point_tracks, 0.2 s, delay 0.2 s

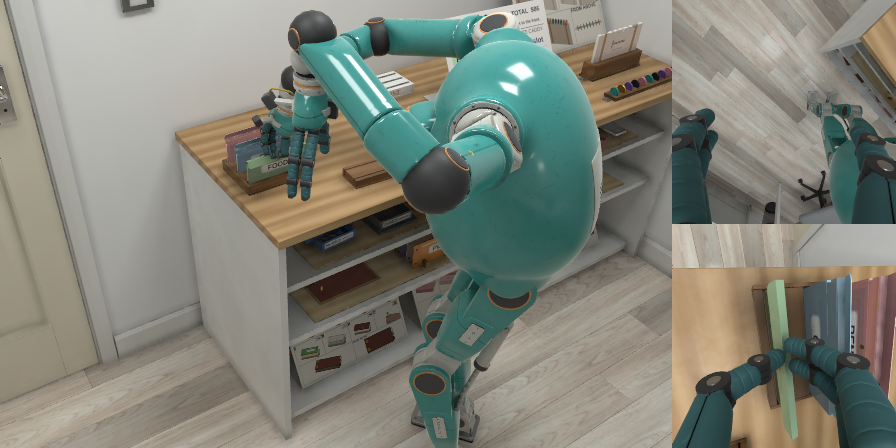R -161 -180 1828, -30 64 71, -48 -74 47, 0, tips 0 -7 142, 12 8 144, -12 12 144. L -40 -96 1231, -2 80 59, 27 -57 78, 126, tips 0 75 145, 12 -74 147, -12 -74 147. Base. Camera 1059, 2 -80 -60
0: (283.2, 116.4, 1.742)
1: (273.0, 154.5, 1.823)
2: (269.5, 148.9, 1.832)
3: (0.000, -0.007, 0.142)
4: (0.012, 0.008, 0.144)
5: (-0.012, 0.012, 0.144)
10: (311.4, 102.5, 1.160)
11: (323.5, 145.5, 1.288)
12: (297.9, 189.2, 1.175)
13: (0.000, 0.075, 0.145)
14: (0.012, -0.074, 0.147)
15: (-0.012, -0.074, 0.147)
base: (0.000, 0.000, 0.000)

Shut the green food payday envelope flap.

0: (283.1, 118.8, 1.747)
1: (273.3, 156.9, 1.827)
2: (269.8, 151.4, 1.837)
4: (0.012, 0.008, 0.145)
5: (-0.012, 0.009, 0.145)
10: (310.7, 102.3, 1.160)
11: (322.9, 145.4, 1.289)
12: (297.1, 189.0, 1.175)
